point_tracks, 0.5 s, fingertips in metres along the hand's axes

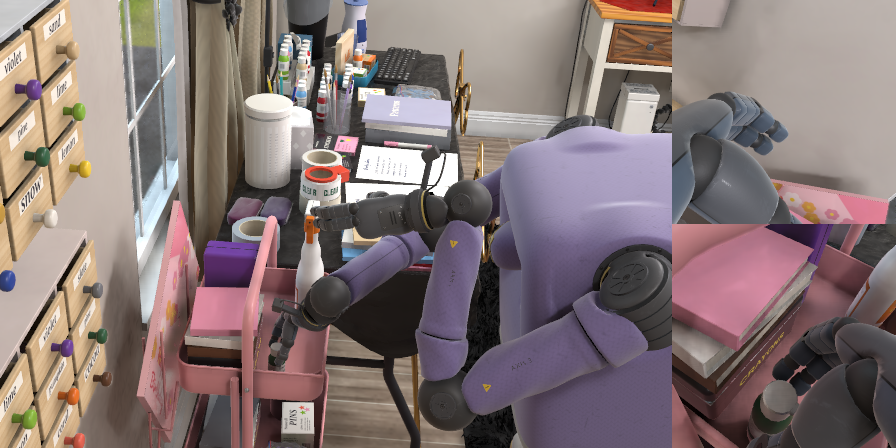R -108 241 1668, -41 87 27, -11 -34 93, 46, tips 17 10 106, 26 71 106, 7 71 106. L 16 -26 1380, -52 -7 85, 82 -31 47, 83, tips 17 11 104, 26 -92 107, 7 -92 107. Camera 1817, 5 -87 -50
0: (303.4, 296.4, 1.636)
1: (279.2, 358.6, 1.638)
2: (277.4, 342.1, 1.699)
3 thumb: (0.017, 0.010, 0.106)
4 index: (0.026, 0.071, 0.106)
5 middle: (0.007, 0.071, 0.106)
10: (388.8, 210.7, 1.278)
11: (371.6, 196.3, 1.404)
12: (318.1, 216.3, 1.356)
13 thumb: (0.017, 0.011, 0.104)
14 index: (0.026, -0.092, 0.107)
15 middle: (0.007, -0.092, 0.107)

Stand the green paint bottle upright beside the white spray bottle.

0: (303.1, 296.5, 1.636)
1: (278.7, 357.4, 1.642)
2: (277.2, 343.4, 1.694)
3 thumb: (0.017, 0.014, 0.105)
4 index: (0.026, 0.066, 0.106)
5 middle: (0.007, 0.066, 0.106)
10: (388.8, 210.7, 1.278)
11: (371.6, 196.3, 1.405)
12: (318.1, 216.2, 1.356)
